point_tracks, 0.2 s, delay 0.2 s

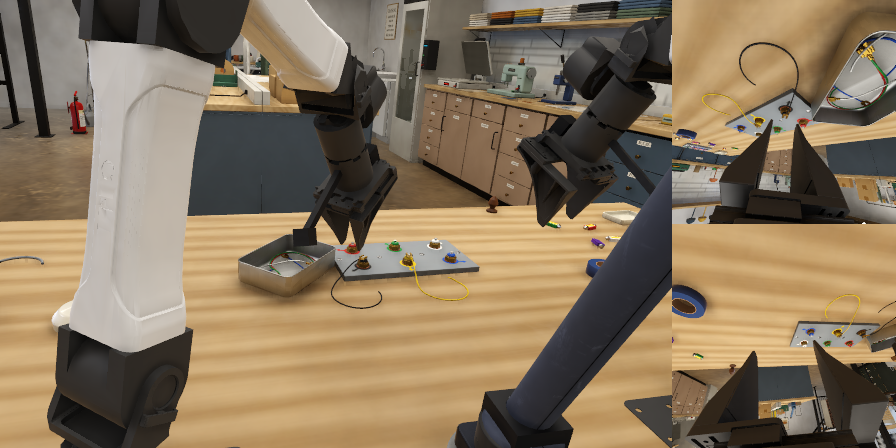R 332 -13 687, -32 66 68, -83 15 -54, 73. L 22 24 689, 24 65 72, -80 -29 52, 29. Camera 338, 6 -93 -35
0: (618.6, 152.5, 0.606)
1: (575.8, 209.9, 0.712)
2: (540.7, 218.9, 0.662)
10: (329.7, 182.0, 0.602)
11: (336.3, 234.5, 0.701)
12: (363.3, 244.5, 0.676)

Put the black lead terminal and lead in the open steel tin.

0: (632.8, 152.6, 0.602)
1: (590.9, 211.0, 0.708)
2: (553.8, 219.3, 0.661)
10: (329.9, 182.8, 0.603)
11: (336.4, 235.1, 0.702)
12: (363.4, 245.1, 0.677)
